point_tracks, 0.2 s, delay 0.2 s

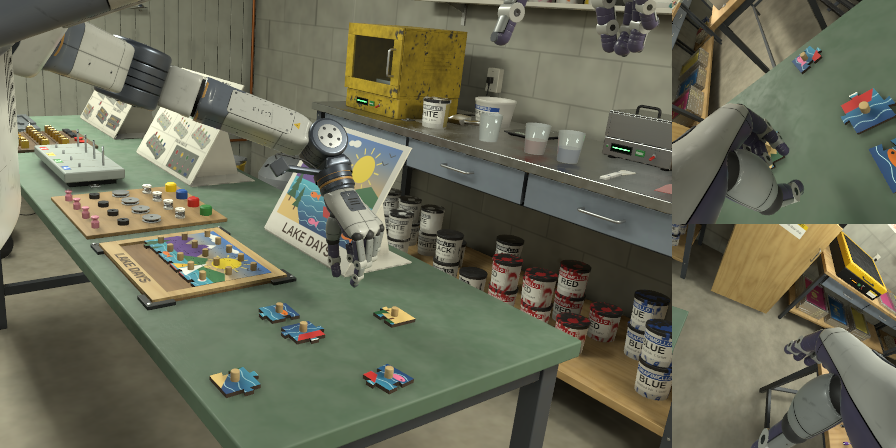R 204 -171 605, -7 95 31, 96 -1 27, 96, tips 15 -12 123, 21 106 124, 4 106 125, -13 107 122, -28 104 102. L 16 83 1093, -8 95 30, -63 -28 72, 18, tips 15 -24 125, 15 -69 125, 7 -43 74, -10 -40 66, -21 -39 60. Camera 478, 7 -95 -31
0: (584.4, -110.6, 0.569)
1: (502.5, 30.6, 0.590)
2: (613.8, 38.7, 0.621)
3: (0.015, -0.012, 0.123)
4: (0.021, 0.106, 0.124)
5: (0.004, 0.106, 0.125)
6: (-0.013, 0.107, 0.122)
7: (-0.028, 0.104, 0.102)
10: (351.3, 203.3, 1.058)
11: (337.5, 269.6, 1.107)
12: (352.2, 277.2, 1.080)
13: (0.015, -0.024, 0.125)
14: (0.015, -0.069, 0.125)
15: (0.007, -0.043, 0.074)
16: (-0.010, -0.040, 0.066)
17: (-0.021, -0.039, 0.060)

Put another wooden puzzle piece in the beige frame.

0: (584.4, -110.7, 0.568)
1: (502.4, 30.6, 0.590)
2: (613.8, 38.7, 0.621)
10: (401.0, 219.7, 1.043)
11: (383.1, 287.5, 1.087)
12: (404.2, 292.8, 1.072)
13: (0.015, -0.024, 0.124)
14: (0.015, -0.070, 0.125)
16: (-0.010, -0.041, 0.066)
